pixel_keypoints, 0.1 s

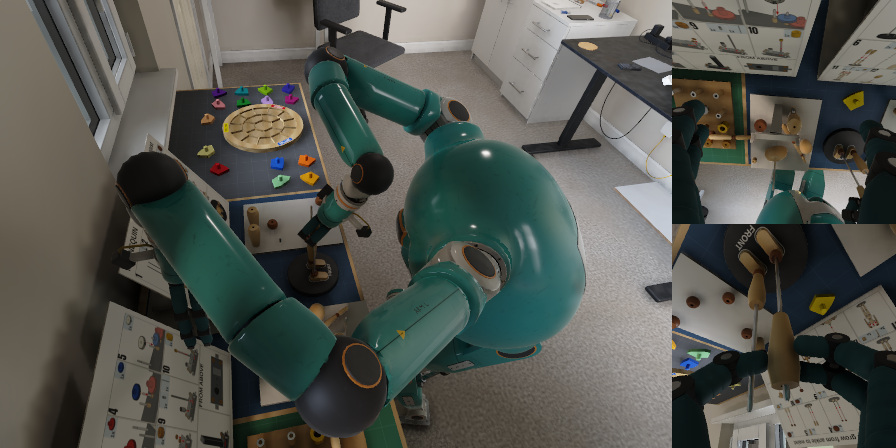R -50 13 839, -48 42 77, -49 60 -63, 18, tips 0 -20 129, 12 15 130, -12 15 130. L -217 113 610, -4 68 73, -22 -72 66, 126, tips 0 75 145, 12 -74 147, -12 -74 147. Base. Camera 822, 4 -68 -73

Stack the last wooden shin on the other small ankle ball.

R502498551478526539473536551t500502499i500497499m500499500 B500500500
